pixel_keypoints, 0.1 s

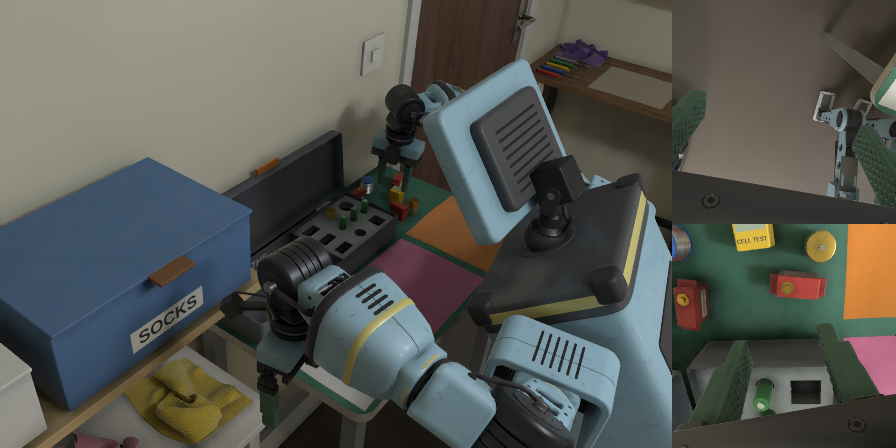R 136 -100 1608, -7 77 63, 89 33 -31, 50. L -60 226 935, -6 81 59, 44 -51 74, 110. Base. Camera 966, 6 -81 -59

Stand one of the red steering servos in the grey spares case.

R567370507547426509574444502 L458649500 B500500500
